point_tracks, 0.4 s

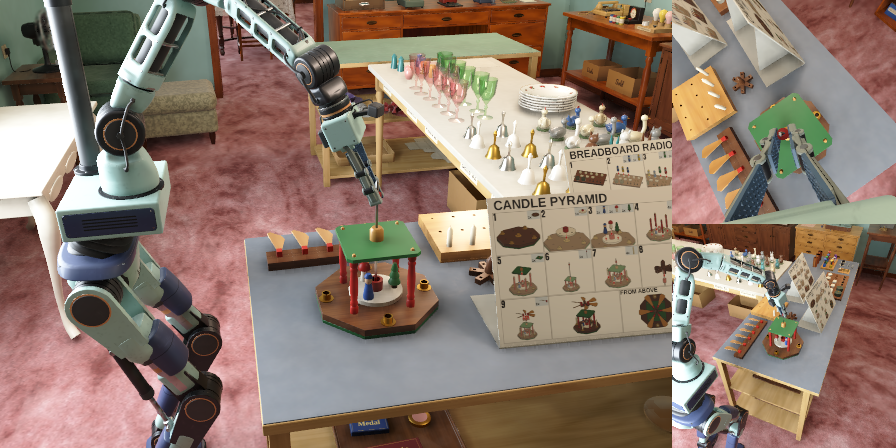R 78 -64 1284, 41 84 36, -18 46 -87, 16. Base. Camera 794, -2 -89 -45
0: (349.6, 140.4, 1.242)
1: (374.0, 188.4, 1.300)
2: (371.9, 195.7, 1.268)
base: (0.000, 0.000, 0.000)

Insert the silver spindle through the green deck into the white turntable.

0: (349.3, 145.4, 1.247)
1: (373.2, 194.1, 1.301)
2: (371.5, 199.7, 1.276)
